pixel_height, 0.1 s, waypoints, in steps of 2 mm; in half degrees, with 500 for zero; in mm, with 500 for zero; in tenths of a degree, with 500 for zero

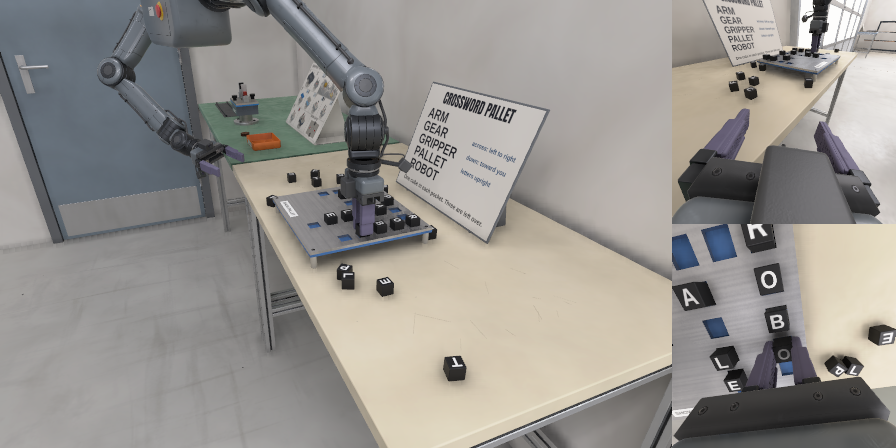R 52 422 835, 0 100 0, 37 0 -93, 24. L -344 430 1297, 82 18 -55, -58 18 -80, 94. Base. Camera 1324, -1 45 89, 100 2 0

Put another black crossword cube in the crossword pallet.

R362227448501500500507 L228163447 B500500500
